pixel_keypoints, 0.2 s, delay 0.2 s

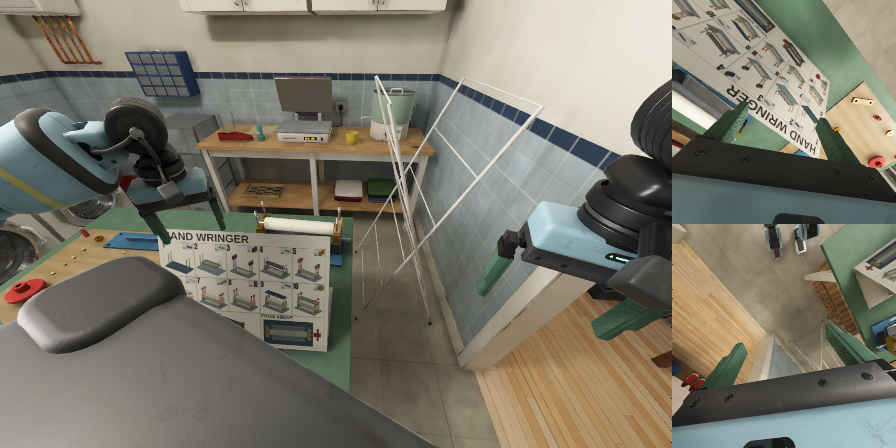R 247 97 271, 0 77 64, -89 -29 35, 110. L -295 13 468, 0 77 64, -91 26 -32, 94. Base. Head 27 40. Camera 1441, 0 -77 -64

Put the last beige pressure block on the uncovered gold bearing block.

R783507499 L274473478278555487343535473
